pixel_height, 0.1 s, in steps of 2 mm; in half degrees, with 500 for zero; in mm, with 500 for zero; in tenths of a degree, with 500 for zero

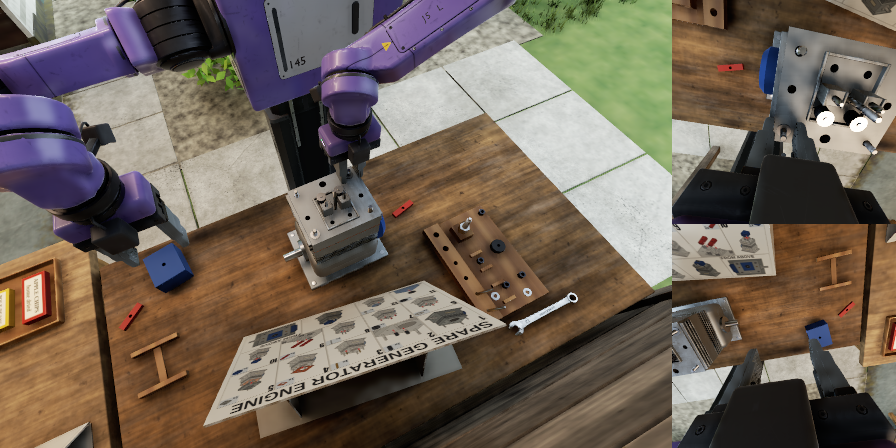R -270 414 185, 0 100 0, -91 0 -42, 60. L 6 523 384, 0 100 0, -91 -1 -42, 25. Base. Camera 1539, -3 89 46, 100 4 0

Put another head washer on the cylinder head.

R155244563 L353160523500500500500 B500500500
